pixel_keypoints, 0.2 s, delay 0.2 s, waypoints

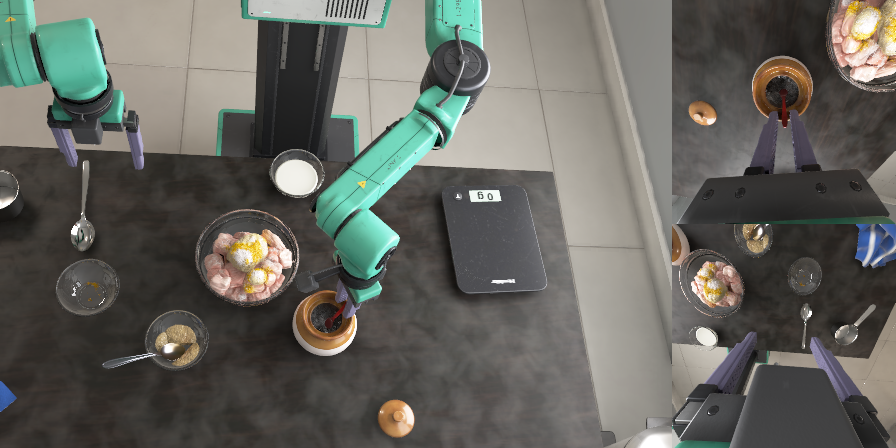R -326 -92 1016, -12 45 88, -99 -4 -12, 80. L 15 128 1156, -12 46 88, -43 -82 37, 17. Camera 1170, 12 -45 -88

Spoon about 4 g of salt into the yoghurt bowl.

R255326501306404501234399500 L519575500503603501513632501
